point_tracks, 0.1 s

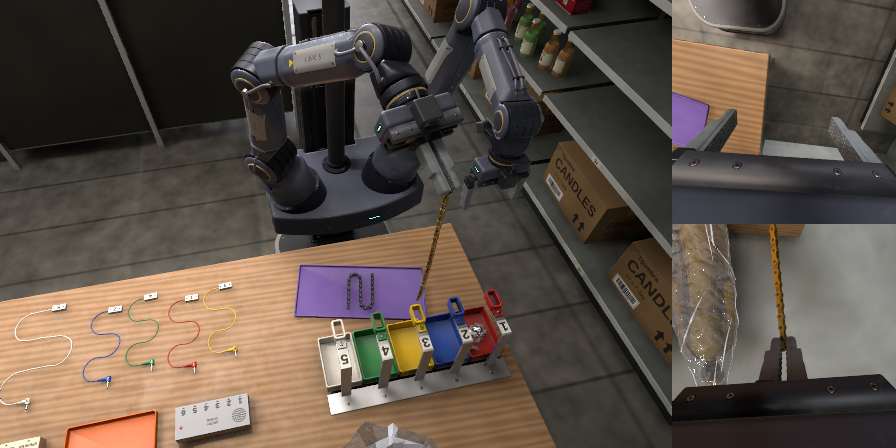R 152 -54 621, 38 90 -21, 91 -33 25, 5. L 351 -59 1046, 2 63 78, 97 -21 15, 110. Camera 937, -2 -63 -78
0: (409.8, 108.5, 0.646)
1: (438.2, 186.2, 0.618)
2: (454.0, 180.5, 0.625)
10: (502.2, 158.9, 0.952)
11: (513.8, 191.8, 1.055)
12: (461.9, 203.2, 1.036)

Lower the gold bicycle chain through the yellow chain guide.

0: (405.5, 116.8, 0.642)
1: (438.7, 193.0, 0.611)
2: (451.4, 188.0, 0.616)
10: (502.1, 158.8, 0.952)
11: (513.7, 191.7, 1.055)
12: (461.8, 203.1, 1.036)
